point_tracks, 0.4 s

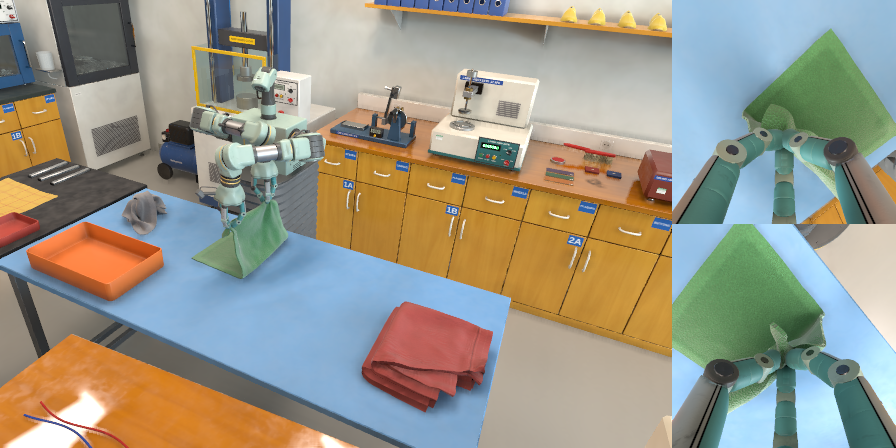R -252 -90 1655, -3 88 48, 98 11 -16, 4, tips 0 -10 147, 10 5 146, -6 6 147. L -347 -1 1494, -16 83 54, -74 -46 49, 0, tips 0 5 145, 4 -4 146, -12 -7 146. Base. Camera 940, 5 -87 -50
0: (263.2, 166.6, 1.598)
1: (261.7, 197.6, 1.657)
2: (268.0, 198.3, 1.654)
3: (0.000, -0.010, 0.147)
4: (0.010, 0.005, 0.146)
5: (-0.006, 0.006, 0.147)
10: (228.9, 190.6, 1.430)
11: (225.6, 221.4, 1.499)
12: (229.5, 224.2, 1.489)
13: (0.000, 0.005, 0.145)
14: (0.004, -0.004, 0.146)
15: (-0.012, -0.007, 0.146)
base: (0.000, 0.000, 0.000)

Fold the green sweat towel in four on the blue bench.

0: (257.1, 172.5, 1.624)
1: (243.6, 197.2, 1.693)
2: (259.9, 202.9, 1.692)
3: (0.000, 0.023, 0.122)
4: (-0.028, -0.016, 0.109)
5: (0.030, -0.017, 0.108)
10: (222.4, 196.9, 1.458)
11: (209.7, 218.8, 1.540)
12: (221.1, 230.8, 1.516)
13: (0.000, -0.025, 0.122)
14: (-0.031, 0.018, 0.108)
15: (0.025, 0.014, 0.111)
